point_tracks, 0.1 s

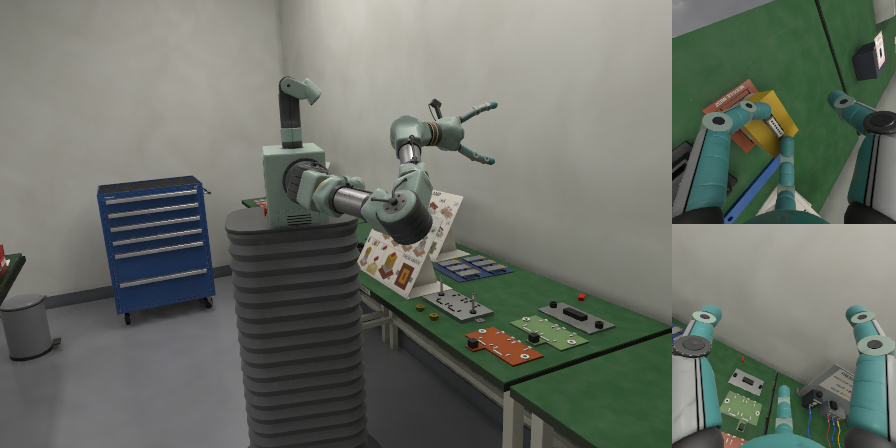R 381 -240 1355, 88 -9 46, 47 16 -87, 142, tips 0 -82 147, 71 41 147, -71 41 147. L 35 -24 2457, -23 60 77, -34 -79 51, 63, tips 0 62 147, 26 -10 146, -26 -10 146. Base. Camera 1504, -6 -97 -24
0: (443.2, 133.1, 1.300)
1: (458.2, 132.4, 1.426)
2: (501.8, 132.6, 1.284)
3: (0.000, -0.082, 0.147)
4: (0.071, 0.041, 0.147)
5: (-0.071, 0.041, 0.147)
10: (348.4, 202.3, 2.364)
11: (339.3, 211.3, 2.478)
12: (345.2, 224.8, 2.435)
13: (0.000, 0.062, 0.147)
14: (0.026, -0.010, 0.146)
15: (-0.026, -0.010, 0.146)
base: (0.000, 0.000, 0.000)

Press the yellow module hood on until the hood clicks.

0: (443.2, 133.0, 1.301)
1: (458.2, 132.4, 1.427)
2: (501.8, 132.5, 1.286)
10: (348.5, 204.3, 2.366)
11: (339.1, 212.7, 2.482)
12: (345.8, 227.7, 2.433)
14: (0.030, -0.020, 0.148)
15: (-0.030, -0.020, 0.148)
